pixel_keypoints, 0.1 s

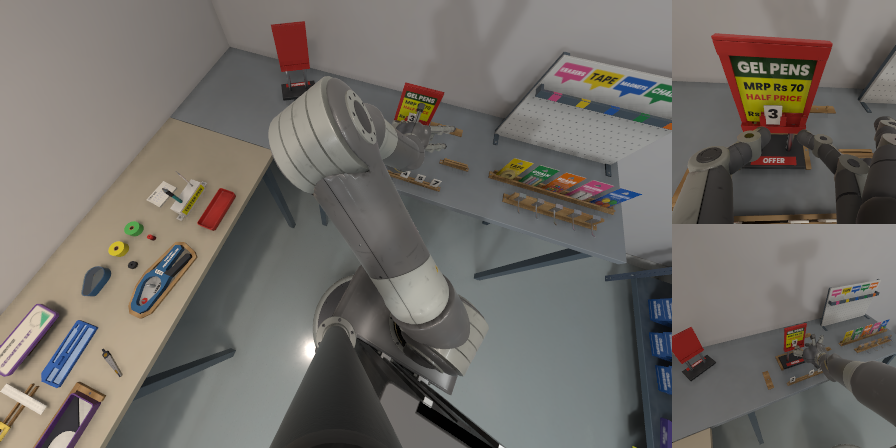R 279 -343 798, 36 -58 73, 92 36 -16, 35, tips 0 -30 176, 30 117 163, 0 28 178, -30 118 163. Base. Camera 816, 0 -36 -93

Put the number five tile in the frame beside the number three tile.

R578390513572372518589380516t500500500i500506496m500500500r500505495 B500500500
